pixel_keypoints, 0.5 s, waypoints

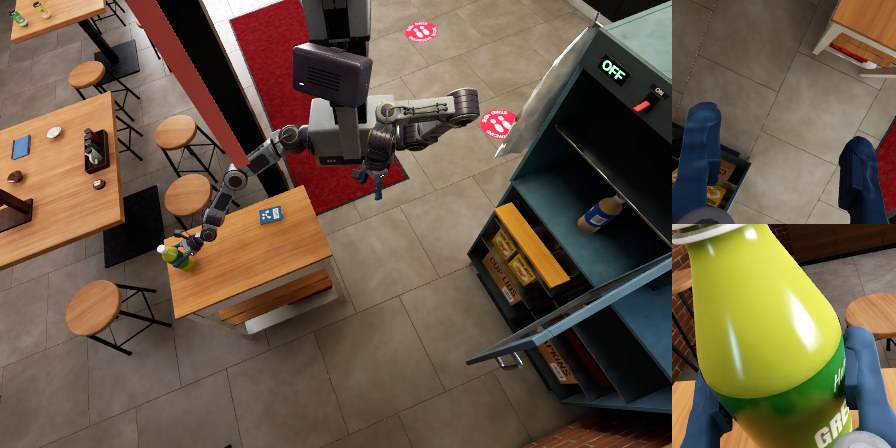R -668 137 1371, -82 57 1, -51 -75 43, 66. L 110 -114 1056, -8 68 73, -50 -66 56, 72. Base. Camera 1311, -12 -44 -89

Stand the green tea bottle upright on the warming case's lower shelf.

R366518438345558436338538433 L540398500526432500542458500 B500500500
